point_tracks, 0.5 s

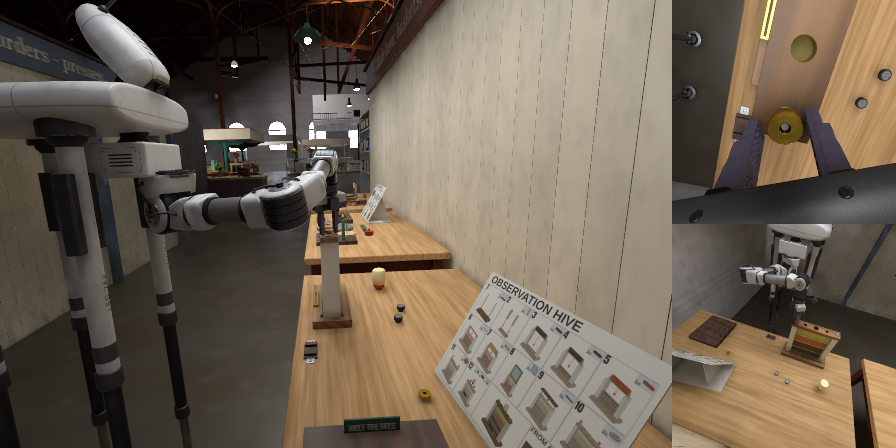R -23 20 1123, 3 96 29, 86 -18 49, 38. Base. Camera 560, -3 -98 -19
0: (326.4, 192.9, 1.088)
1: (320.0, 230.7, 1.109)
2: (335.4, 227.5, 1.138)
base: (0.000, 0.000, 0.000)

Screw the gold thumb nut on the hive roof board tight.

0: (326.5, 193.1, 1.090)
1: (327.7, 232.0, 1.097)
2: (327.8, 226.6, 1.152)
